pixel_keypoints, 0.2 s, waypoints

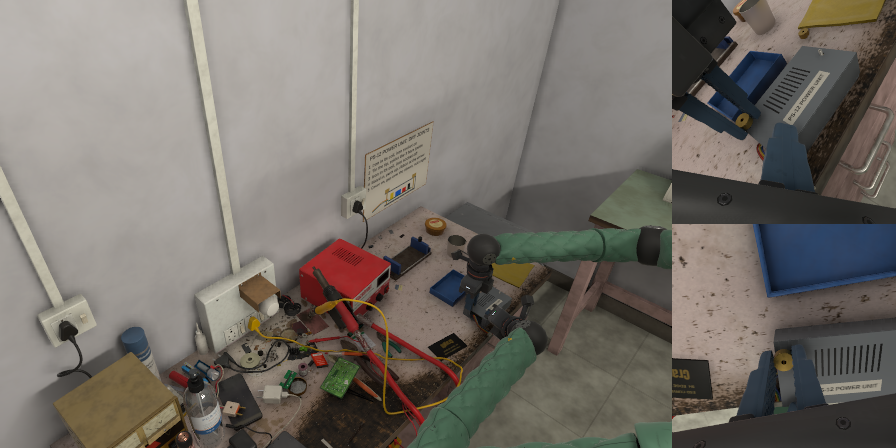R 405 239 1450, 0 81 59, 66 -44 60, 17. L 453 264 1416, -14 -11 98, 76 63 18, 0. Base. Camera 1095, 0 -81 -59

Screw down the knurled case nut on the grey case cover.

R640572501629619506637615495 L672653502656639503649629502
